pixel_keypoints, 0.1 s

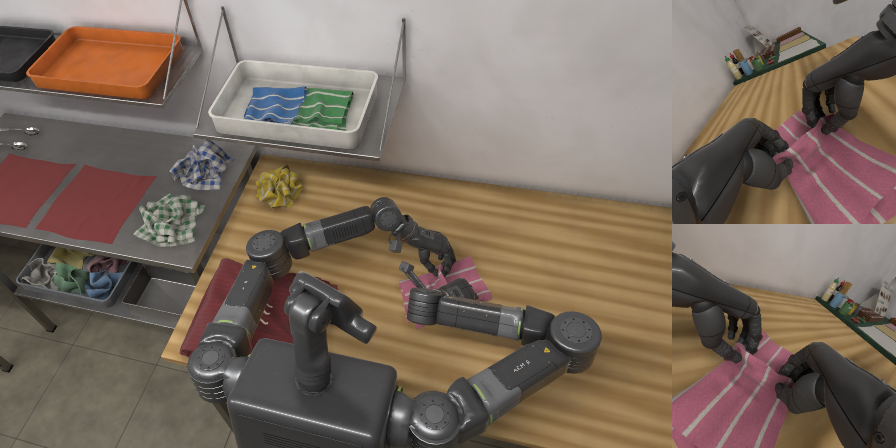R 291 189 1438, 9 37 92, 87 -48 11, 0, tips 17 44 121, 21 59 125, 4 59 124, -12 68 121, -28 57 109. L 266 125 1493, 22 79 57, -97 13 18, 1, tips 17 -44 122, 22 -60 125, 4 -60 124, -12 -64 121, -28 -58 109. Base. Camera 1293, -10 -62 -78

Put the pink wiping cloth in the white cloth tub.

R621585490612608491618601491t501511496i499488496m500496499r500499500l500499500 L595509491598564491603563492t500488495i499510496m500505498r500500500l500500500 B500500500
